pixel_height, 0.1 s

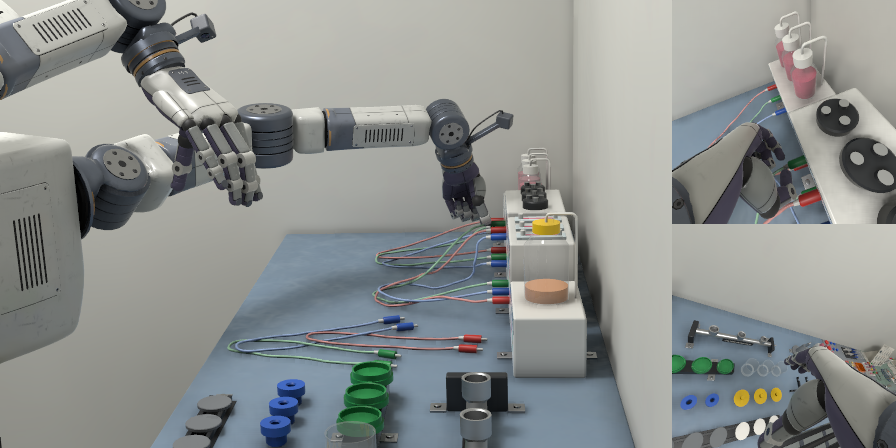R -152 269 1242, 0 100 0, 78 0 -63, 96, tips 15 -12 123, 21 106 124, 4 106 125, -13 107 122, -28 104 102. L 251 532 1980, 28 92 -28, -5 -28 -96, 6, tips 17 -32 107, 18 -62 108, 6 -43 74, -10 -41 65, -22 -40 59. Base. Camera 614, -1 25 97, 100 5 0

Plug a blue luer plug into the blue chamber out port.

R213185345 L478216104503500498499t500500501i500500500m500500501r500500501l501500501 B500500500
